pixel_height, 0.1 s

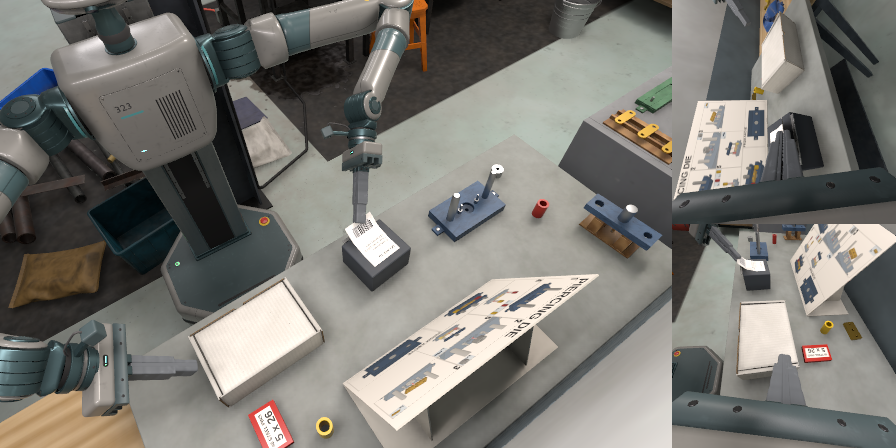R -302 744 214, 60 77 21, 32 0 -95, 0. L 12 796 565, -6 52 -85, -40 77 50, 0. Base. Camera 905, -4 82 57, 100 5 0

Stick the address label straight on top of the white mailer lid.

R187367162 L360209149500500500499
